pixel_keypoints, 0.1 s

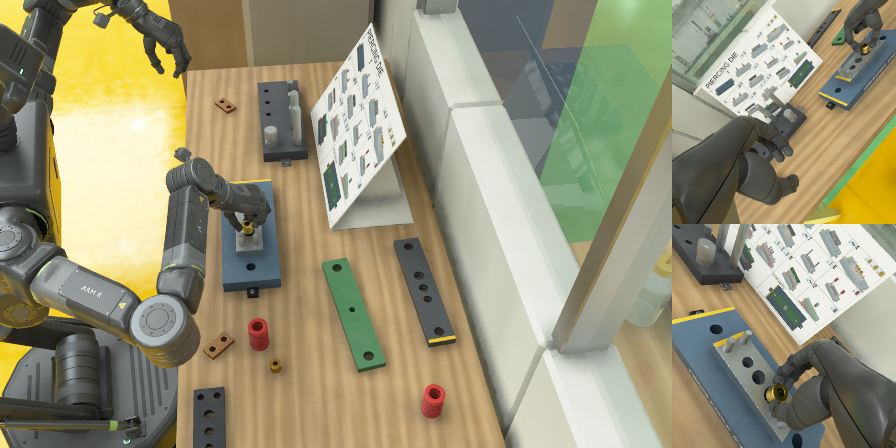R -187 -4 1464, -1 65 76, 86 -38 33, 18, tips 15 26 124, 24 59 126, 6 60 125, -10 42 56, -22 42 50. L -386 -356 1586, -1 67 74, -98 -14 11, 23, tips 15 -28 125, 24 -66 125, 7 -66 125, -10 -40 66, -21 -39 59. Base. Camera 1163, 1 -67 -74

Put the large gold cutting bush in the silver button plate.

R408441500408500503418494499t502515496i498491497m500494498r500500501l501499501 L324201500322268500343271500t500499500i500499500m500499500r500500500l500500500
